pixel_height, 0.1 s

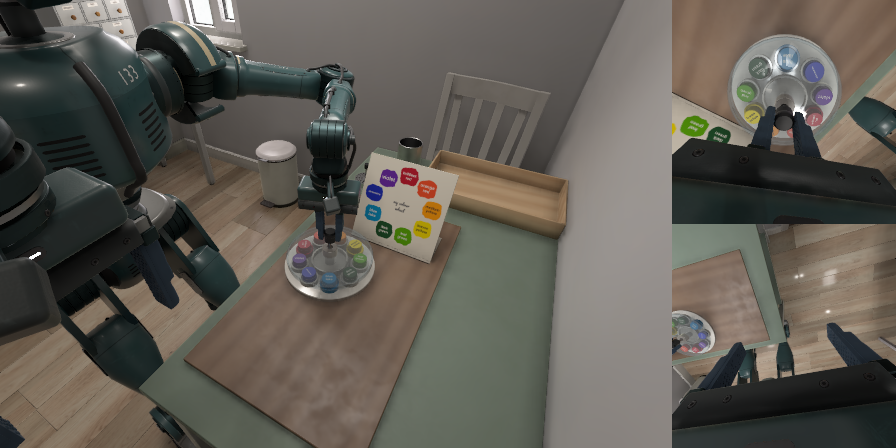R -175 228 127, 0 100 0, -49 0 -87, 110. L -11 457 513, 0 100 0, -99 0 17, 24. Base. Camera 566, 0 64 76, 100 0 0

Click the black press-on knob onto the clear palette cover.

L328234104500500500494 B500500500
